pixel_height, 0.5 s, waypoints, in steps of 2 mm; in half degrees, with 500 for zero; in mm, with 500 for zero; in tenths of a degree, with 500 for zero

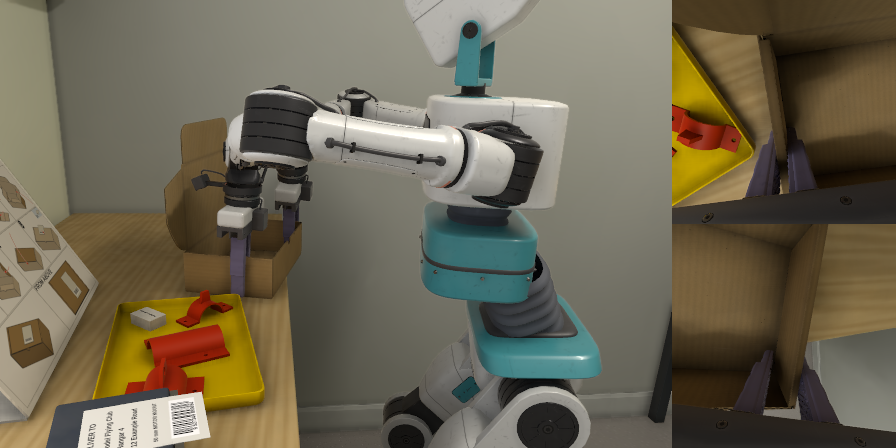R -94 374 1157, -2 97 23, 13 -23 96, 29. L -170 385 904, -5 100 1, 14 0 99, 9. Base. Camera 1201, 1 27 96, 100 -3 0

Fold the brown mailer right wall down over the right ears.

R288227432495500501499 L239289406501500500497 B500500500
